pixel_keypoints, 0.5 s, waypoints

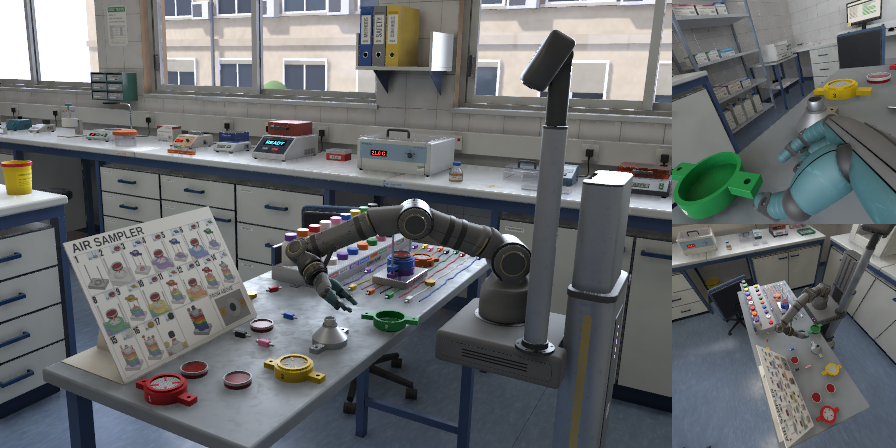R 35 199 1563, 81 58 -10, -28 23 -93, 24, tips 13 14 104, 13 65 105, 5 37 63. Base. Camera 606, 1 -97 -24

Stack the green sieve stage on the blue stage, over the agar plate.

R488590497531628499526640495t500500500i500500500m500500500 B500500500
